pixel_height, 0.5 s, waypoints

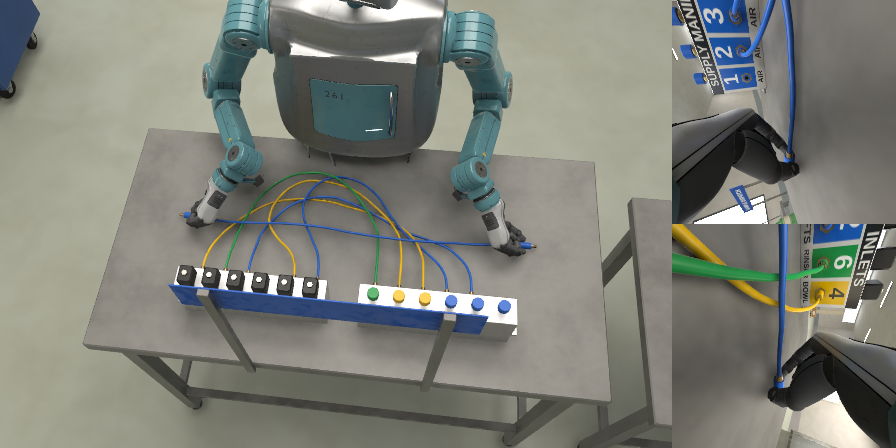R -425 1414 760, -71 69 17, -23 0 -97, 8, tips 15 30 124, 15 63 126, 6 44 74. L 386 1415 663, 77 64 -7, 9 0 100, 6, tips 14 -32 125, 15 -64 126, 7 -43 74. Base. Camera 1427, -4 89 46, 100 4 0

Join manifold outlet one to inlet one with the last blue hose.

R192214012500500500492t501512497i502485496m500500498 L520243011500500500494t503478492i504521493m500500498 B500500500
